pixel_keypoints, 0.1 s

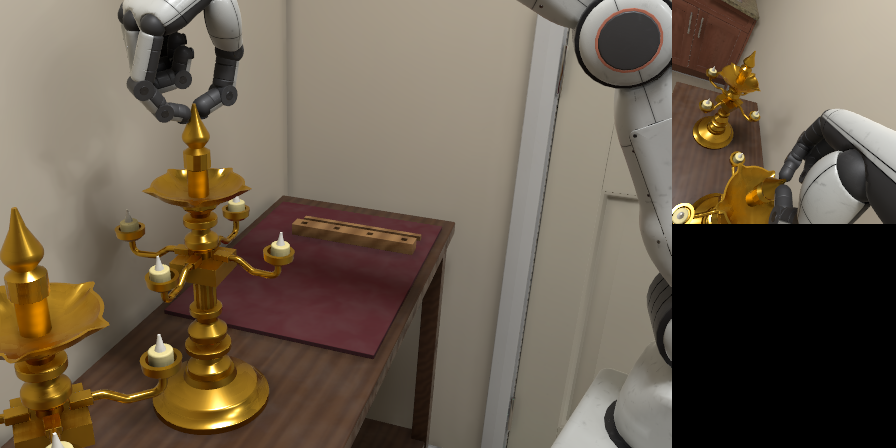R -162 -113 805, -2 91 42, -78 24 -57, 0, tips 22 51 155, 26 77 157, 10 63 99, -14 58 88, -30 58 80. Base. Camera 1345, 2 -91 -42

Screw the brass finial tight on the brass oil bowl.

R346180499363344500344350497t503496500i499504500m500500500r500500500l500500499 B500500500
